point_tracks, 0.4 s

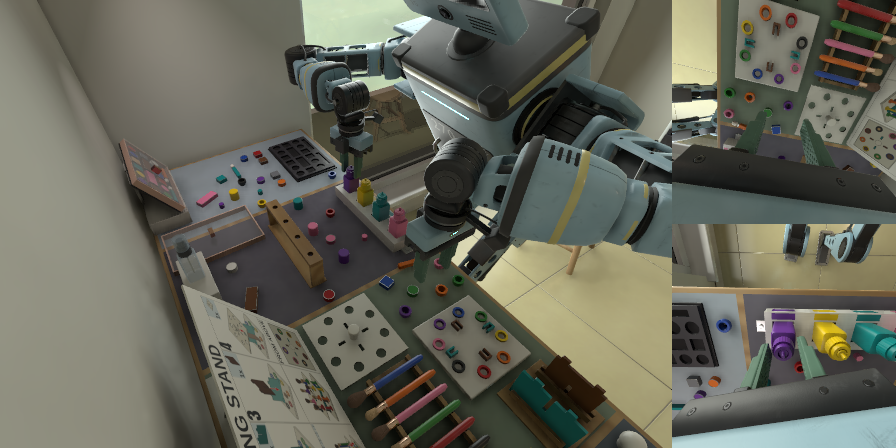R 43 -150 993, 3 73 68, 71 46 -53, 37. L 172 78 632, 3 73 68, -85 38 -36, 48. Base. Camera 666, -3 -73 -68
0: (350.0, 130.3, 0.911)
1: (342.9, 165.4, 1.008)
2: (357.7, 173.2, 0.978)
10: (443.5, 216.8, 0.550)
11: (416.8, 275.0, 0.619)
12: (445.8, 258.9, 0.644)
base: (0.000, 0.000, 0.000)

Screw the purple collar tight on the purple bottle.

0: (350.0, 130.3, 0.911)
1: (344.8, 167.3, 1.001)
2: (355.8, 171.2, 0.985)
10: (443.5, 217.0, 0.550)
11: (416.9, 275.1, 0.620)
12: (445.9, 259.0, 0.644)
